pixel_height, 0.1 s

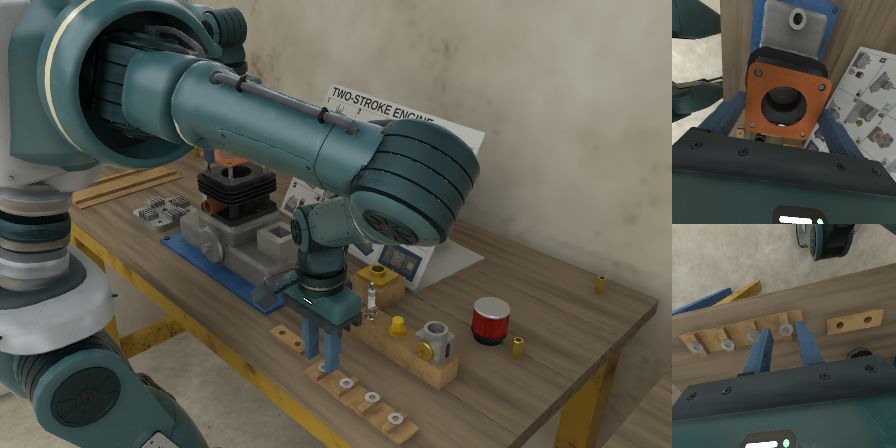R -21 577 696, -1 100 0, -70 -1 72, 31. L -184 395 1050, 0 100 1, 73 -1 69, 94. Base. Camera 619, 0 46 89, 100 0 0

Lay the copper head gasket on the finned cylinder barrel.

L233152214500500500490
